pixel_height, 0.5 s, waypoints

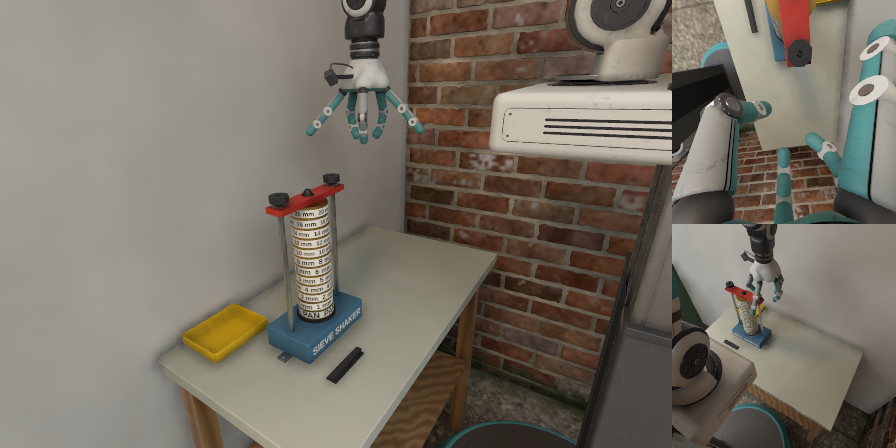R 58 122 823, -1 100 0, 15 0 99, 58, tips 0 -37 146, 112 -37 130, 22 30 147, -22 30 146, -112 -37 130. Base. Camera 543, -2 37 93, 100 4 0

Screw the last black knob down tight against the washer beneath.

R380131421500500499501t500500500i499500501m500500500r500500500l499500499 B500500500
